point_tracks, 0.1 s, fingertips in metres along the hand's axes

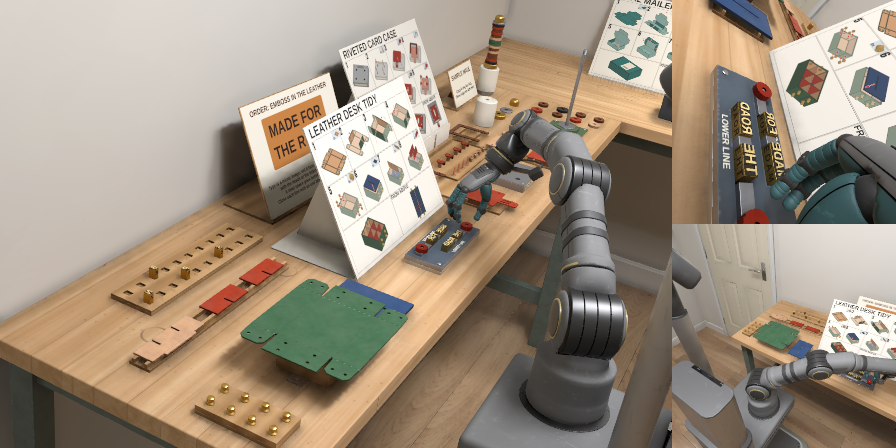R 274 -16 1928, -12 88 46, -94 5 -33, 31, tips 13 19 104, 18 61 105, 4 63 105. Base. Camera 887, 12 -88 -46
0: (477.9, 162.4, 1.873)
1: (477.9, 214.6, 1.936)
2: (456.0, 215.7, 1.920)
3 thumb: (0.013, 0.019, 0.104)
4 index: (0.018, 0.061, 0.105)
5 middle: (0.004, 0.063, 0.105)
base: (0.000, 0.000, 0.000)

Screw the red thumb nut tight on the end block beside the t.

0: (477.0, 164.2, 1.876)
1: (476.7, 215.9, 1.940)
2: (455.5, 217.9, 1.920)
3 thumb: (0.013, 0.017, 0.104)
5 middle: (0.004, 0.062, 0.105)
